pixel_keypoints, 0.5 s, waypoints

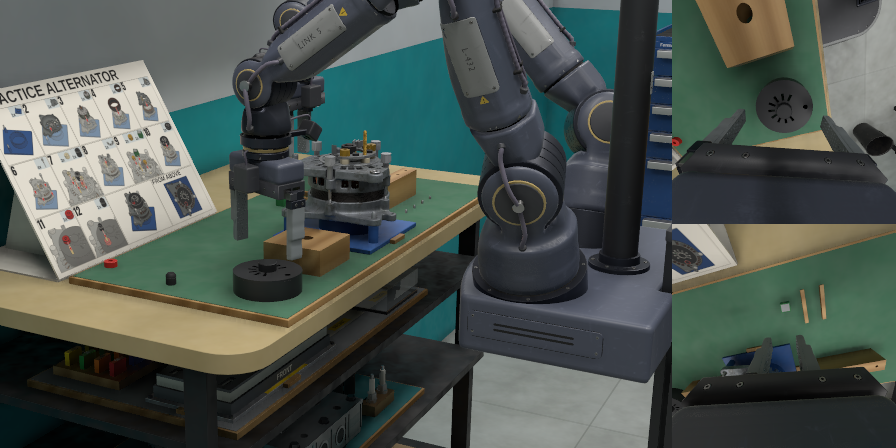R -71 -134 1964, -1 96 28, 58 -22 78, 34. L -97 23 1563, -1 96 28, 67 22 -71, 110. Base. Camera 547, 1 -96 -28

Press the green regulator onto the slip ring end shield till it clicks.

R445327521438430520452420522 L430398500 B500500500
